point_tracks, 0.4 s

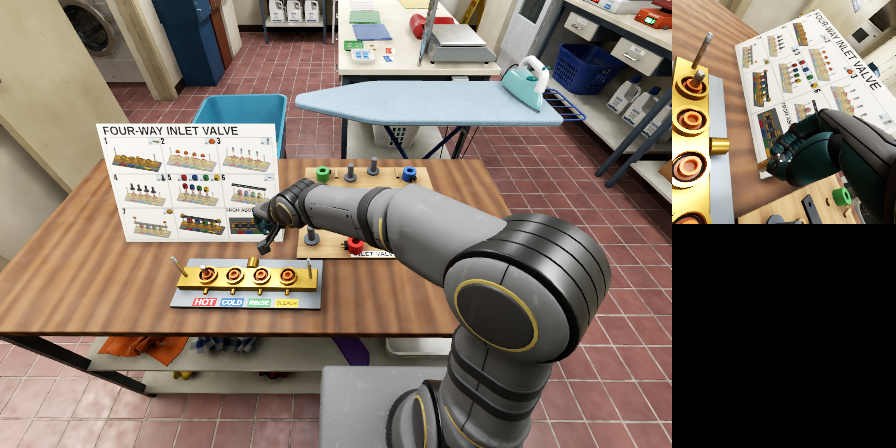R -148 19 637, -7 59 81, -68 -62 39, 5, tips 13 31 104, 19 48 104, 5 48 105. Base. Camera 1481, 0 -65 -76
0: (260.8, 195.8, 0.540)
1: (271.8, 235.0, 0.632)
2: (265.2, 228.1, 0.642)
3: (0.013, 0.031, 0.104)
4: (0.019, 0.048, 0.104)
5: (0.005, 0.048, 0.105)
base: (0.000, 0.000, 0.000)

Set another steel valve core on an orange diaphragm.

0: (213.9, 226.9, 0.523)
1: (230.7, 262.6, 0.614)
2: (223.0, 258.9, 0.618)
3: (0.013, 0.039, 0.101)
4: (0.019, 0.045, 0.103)
5: (0.005, 0.043, 0.103)
